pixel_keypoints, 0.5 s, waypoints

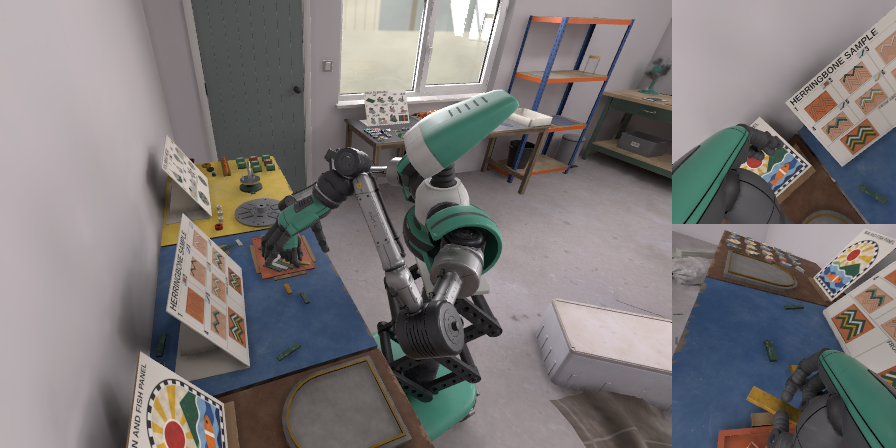R -133 143 1223, 23 88 42, -13 46 -88, 4, tips 18 33 107, 19 58 108, 7 45 63, -11 42 56, -22 42 51. L -80 55 706, -3 84 55, 98 -9 18, 96, tips 15 12 123, 21 -106 124, 4 -106 125, -13 -107 122, -28 -104 102. Base. Camera 837, 3 -84 -55

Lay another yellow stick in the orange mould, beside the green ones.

R443486593451527577450528586t500506497i501494497m500500500r500500500l500500500 L459463500 B500500500
